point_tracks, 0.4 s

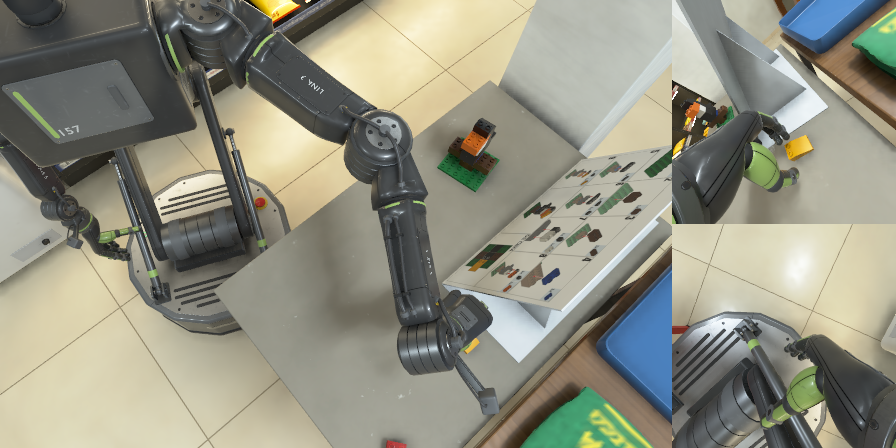R -578 56 1345, 76 6 65, -49 70 51, 96, tips 15 -12 123, 21 106 124, 4 106 125, -13 107 122, -28 104 102. L 213 191 820, 2 42 91, -77 59 -25, 45, tips 15 -17 124, 23 -77 125, 7 -76 125, -10 -40 66, -21 -39 60. Base. Camera 1624, -2 -40 -92
0: (83.7, 241.2, 1.267)
1: (136.2, 228.3, 1.315)
2: (124.9, 256.3, 1.374)
3: (0.015, -0.012, 0.123)
4: (0.021, 0.106, 0.124)
5: (0.004, 0.106, 0.125)
6: (-0.013, 0.107, 0.122)
7: (-0.028, 0.104, 0.102)
10: (475.8, 317.4, 0.711)
11: (445.1, 346.2, 0.812)
12: (471.4, 322.0, 0.828)
13: (0.015, -0.017, 0.124)
14: (0.023, -0.077, 0.125)
15: (0.007, -0.076, 0.125)
16: (-0.010, -0.040, 0.066)
17: (-0.021, -0.039, 0.060)
base: (0.000, 0.000, 0.000)

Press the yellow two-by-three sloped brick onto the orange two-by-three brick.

0: (83.6, 241.2, 1.267)
1: (136.2, 228.4, 1.315)
2: (124.9, 256.4, 1.374)
10: (479.4, 314.2, 0.723)
11: (448.5, 342.8, 0.824)
12: (474.6, 319.3, 0.841)
15: (0.007, -0.077, 0.125)
16: (-0.010, -0.040, 0.065)
